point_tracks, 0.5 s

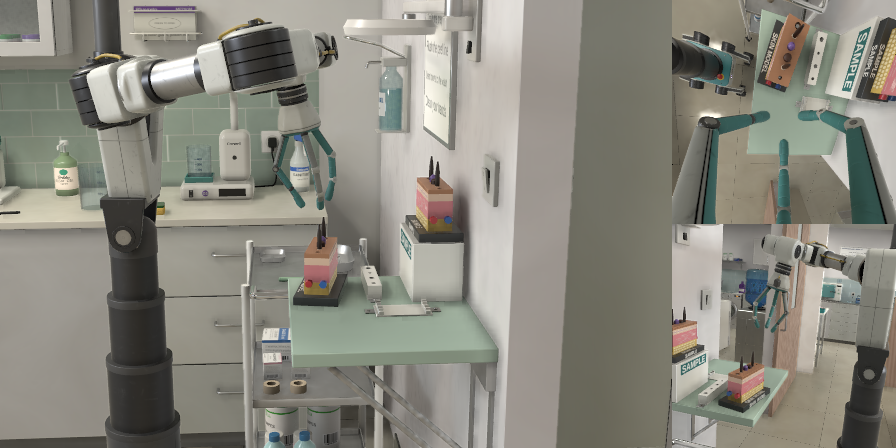R -40 -48 1806, 21 94 28, 94 -11 -32, 50, tips 0 -31 200, 27 16 199, -27 15 200. Base. Camera 611, 0 -97 -23
0: (302.4, 142.1, 1.772)
1: (299.3, 201.5, 1.817)
2: (331.7, 197.3, 1.795)
3: (0.000, -0.031, 0.200)
4: (0.027, 0.016, 0.199)
5: (-0.027, 0.015, 0.200)
base: (0.000, 0.000, 0.000)

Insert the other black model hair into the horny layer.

0: (298.1, 141.0, 1.731)
1: (297.7, 201.7, 1.777)
2: (330.5, 196.1, 1.754)
3: (0.000, -0.031, 0.199)
5: (-0.027, 0.016, 0.200)
